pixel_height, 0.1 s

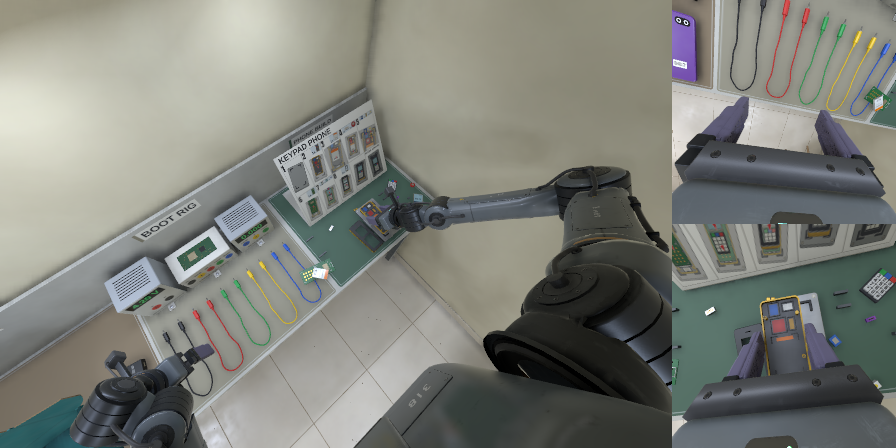R 151 822 405, -37 81 45, 77 0 64, 57. L -341 664 -70, 0 99 16, 71 -11 70, 94. Base. Head -40 66. Camera 891, 0 91 41, 100 0 0

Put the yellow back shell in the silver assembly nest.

R378213053500499500497 L189367227500500500500 B500500500
